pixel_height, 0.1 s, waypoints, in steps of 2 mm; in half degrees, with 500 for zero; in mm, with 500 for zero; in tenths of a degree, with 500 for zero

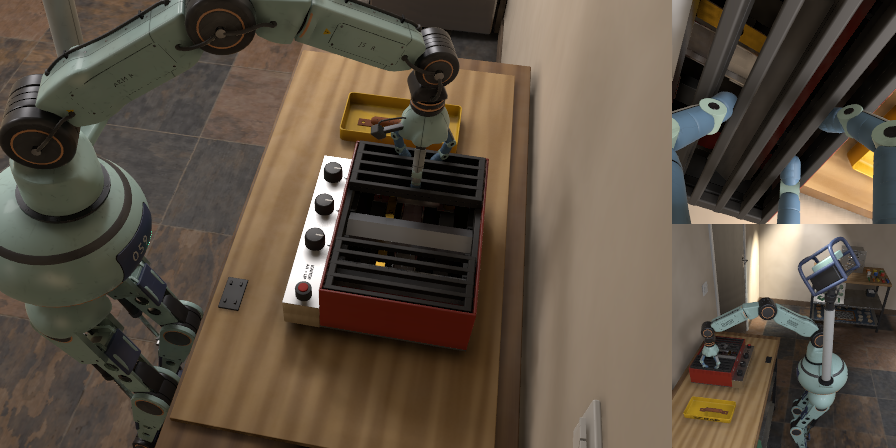R 157 966 930, 0 100 0, 20 0 98, 62, tips 0 -48 146, 26 22 144, -27 22 145. Base. Camera 1954, 0 77 63, 100 0 0

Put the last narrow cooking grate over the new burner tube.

R419160502500499499485t500533491i490474492m511475492 B500500500
